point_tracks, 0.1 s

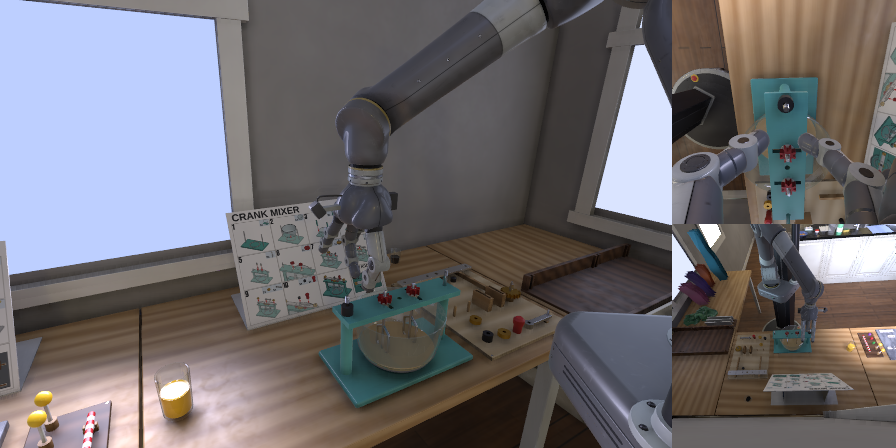R 48 93 679, -1 94 33, -39 -31 87, 31, tips 0 -29 176, 30 121 160, 0 26 178, -30 120 160. Base. Camera 1342, 1 -95 -32
0: (362.9, 211.7, 0.639)
1: (366.9, 278.4, 0.657)
2: (354.5, 266.7, 0.701)
3: (0.000, -0.029, 0.176)
4: (0.030, 0.121, 0.160)
5: (0.000, 0.026, 0.178)
6: (-0.030, 0.120, 0.160)
base: (0.000, 0.000, 0.000)

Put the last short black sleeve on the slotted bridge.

0: (391.8, 204.6, 0.655)
1: (395.8, 269.9, 0.672)
2: (381.3, 259.4, 0.716)
3: (0.000, -0.028, 0.176)
4: (0.030, 0.123, 0.158)
5: (0.000, 0.025, 0.178)
6: (-0.030, 0.124, 0.157)
